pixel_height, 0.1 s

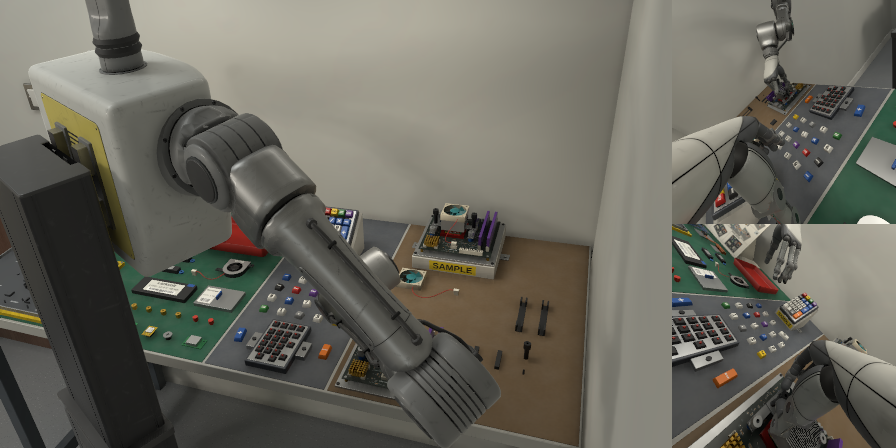R 1 815 973, 2 100 1, -3 -1 100, 5, tips 17 35 121, 19 66 123, 7 48 72, -11 45 64. L -215 747 1273, 0 100 0, -76 0 65, 104, tips 9 10 133, 25 -112 135, 7 -113 135, -11 -113 131. Base. Camera 880, -4 51 86, 100 7 0

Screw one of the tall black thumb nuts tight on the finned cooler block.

R366326066500444502499t500500501i499501501m500499505r500499504 L267226133 B500500500
